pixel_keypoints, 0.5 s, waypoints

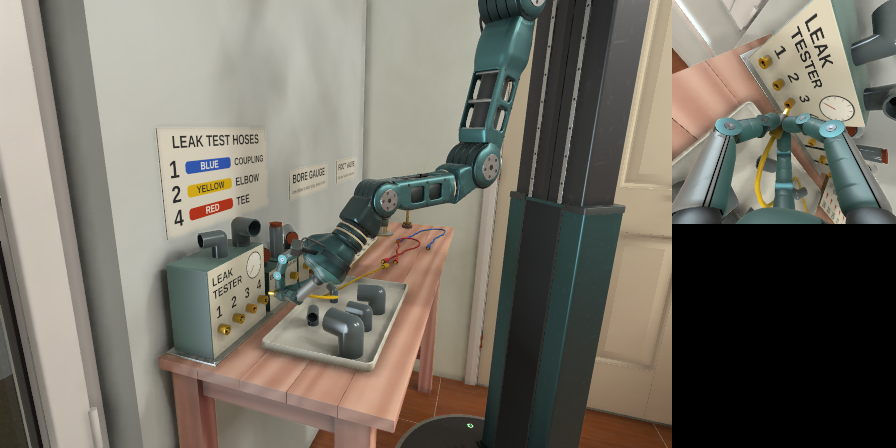R -98 121 725, -74 54 40, 0 -60 80, 9, tips 0 -14 151, 6 3 148, -14 8 151. Base. Camera 1211, 1 -97 -24

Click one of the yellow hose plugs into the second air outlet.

R470588463430639493434626484t499510495i498499499m511487492 B501500499
